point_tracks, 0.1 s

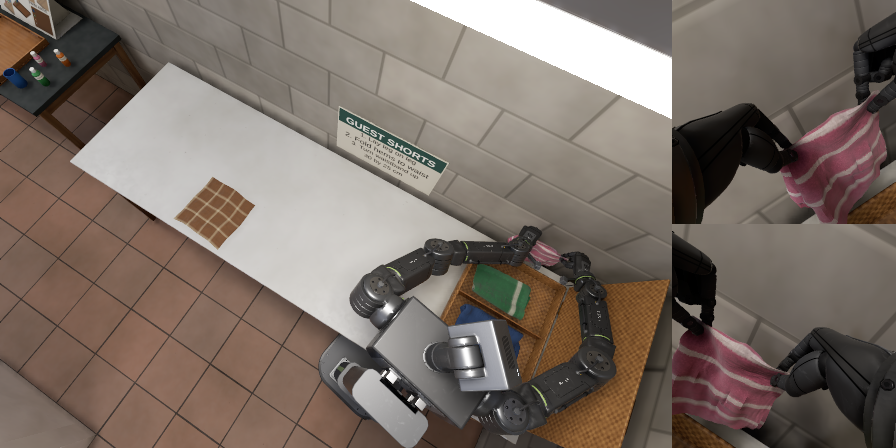R 847 122 1364, -10 -12 99, 44 -89 -6, 0, tips 13 29 104, 15 40 105, 5 38 53, -9 36 47, -18 35 43. L 741 59 1383, 41 19 89, -55 83 8, 0, tips 14 -29 104, 14 -41 105, 5 -38 53, -9 -36 47, -18 -35 43. Base. Camera 1583, 3 -34 -94
0: (588.1, 263.1, 1.245)
1: (561.4, 258.2, 1.364)
2: (564.0, 253.4, 1.363)
3: (0.013, 0.029, 0.104)
4: (0.015, 0.040, 0.105)
5: (0.005, 0.038, 0.053)
6: (-0.009, 0.036, 0.047)
7: (-0.018, 0.035, 0.043)
10: (533.8, 233.2, 1.276)
11: (530.0, 240.7, 1.383)
12: (533.2, 236.3, 1.382)
13: (0.014, -0.029, 0.104)
14: (0.014, -0.041, 0.105)
15: (0.005, -0.038, 0.053)
16: (-0.009, -0.036, 0.047)
17: (-0.018, -0.035, 0.043)
base: (0.000, 0.000, 0.000)

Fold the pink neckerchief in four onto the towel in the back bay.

0: (588.4, 262.5, 1.245)
1: (561.9, 257.6, 1.365)
2: (564.5, 252.9, 1.363)
3: (0.018, 0.062, 0.087)
4: (0.022, 0.009, 0.082)
10: (534.6, 232.7, 1.276)
11: (530.8, 240.2, 1.383)
12: (533.9, 235.8, 1.382)
13: (0.017, -0.061, 0.088)
14: (0.021, -0.009, 0.083)
15: (0.005, -0.038, 0.052)
16: (-0.009, -0.035, 0.047)
